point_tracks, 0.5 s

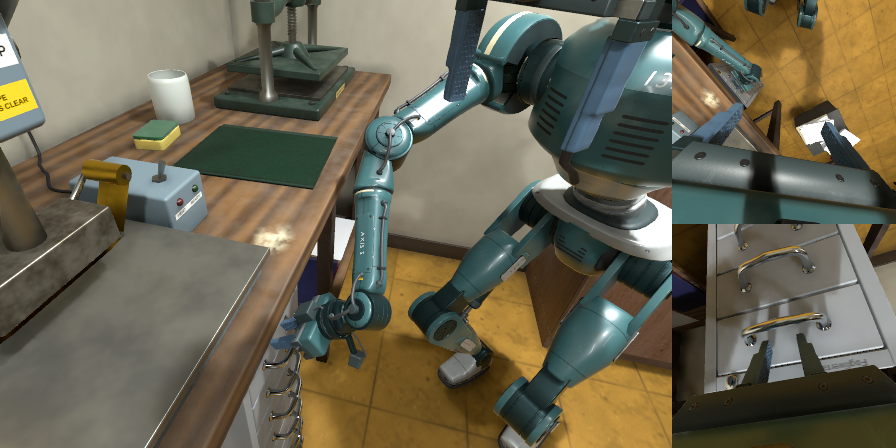R -104 215 731, -75 35 56, -31 57 -76, 35. L 143 -96 308, -4 80 59, 52 52 -68, 110. Camera 672, 4 -80 -59
0: (327.2, 320.9, 0.663)
1: (287.8, 322.4, 0.752)
2: (275.8, 344.8, 0.710)
10: (569.1, -81.8, 0.236)
11: (585.9, 135.0, 0.263)
12: (451.7, 84.5, 0.352)

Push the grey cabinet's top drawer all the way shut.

0: (348.5, 319.2, 0.644)
1: (305.7, 321.2, 0.734)
2: (294.4, 344.1, 0.691)
10: (568.2, -81.6, 0.237)
11: (585.2, 135.1, 0.264)
12: (451.2, 84.6, 0.352)
